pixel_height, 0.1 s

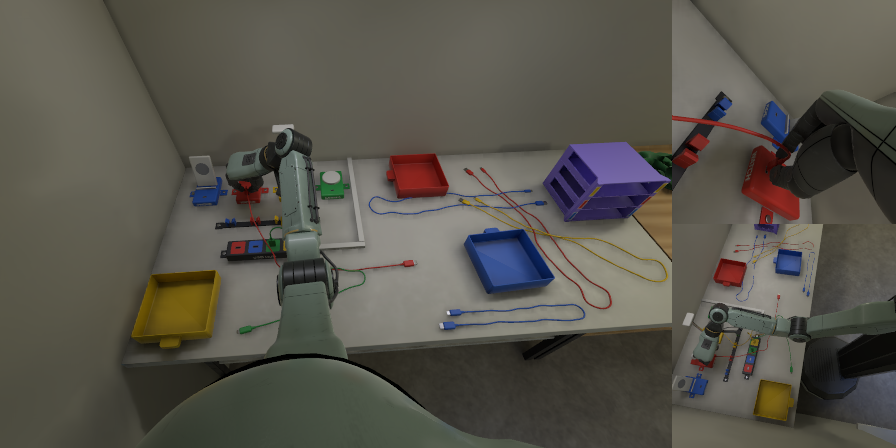R -266 662 663, -19 93 31, -98 -21 3, 1, tips 19 42 148, 22 70 150, 8 54 76, -14 51 68. Base. Head -17 51. Camera 720, 0 78 62, 100 0 0

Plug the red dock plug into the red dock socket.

R246188057500500500499t502506498i501494498m500500499r500500500 B500500500 E501500
